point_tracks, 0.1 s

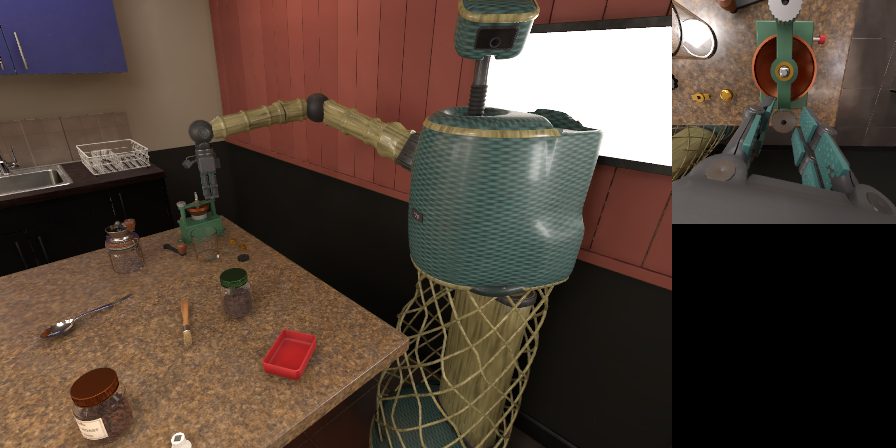R -489 -124 1404, 0 91 41, -43 -37 82, 35. Base. Camera 637, 0 -91 -41
0: (205.0, 161.0, 1.355)
1: (210.7, 193.3, 1.382)
2: (208.6, 189.1, 1.427)
base: (0.000, 0.000, 0.000)

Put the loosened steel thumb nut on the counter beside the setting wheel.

0: (205.1, 160.9, 1.355)
1: (207.5, 193.5, 1.379)
2: (211.9, 188.9, 1.429)
